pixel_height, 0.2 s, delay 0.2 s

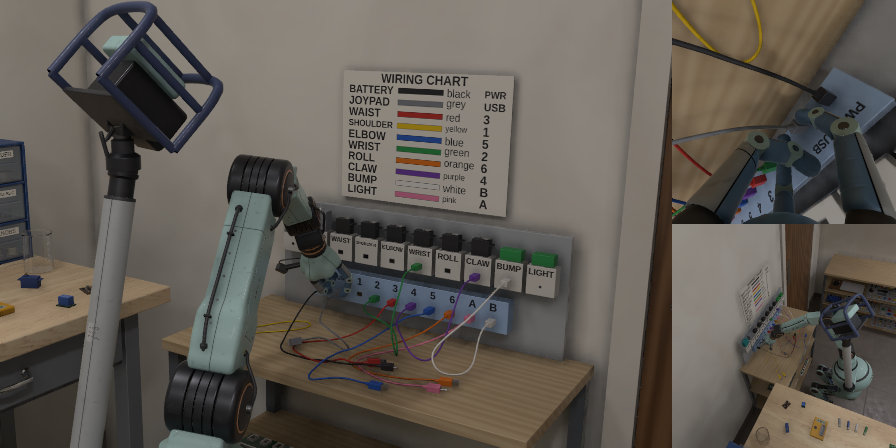R 0 579 1826, 28 84 46, 46 -54 71, 33, tips 0 28 102, 20 12 147, -20 11 146. Base. Camera 652, 0 22 98, 100 -1 0

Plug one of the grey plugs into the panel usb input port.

R331294073499499502493t500500499i491495500m509495500 B500500500
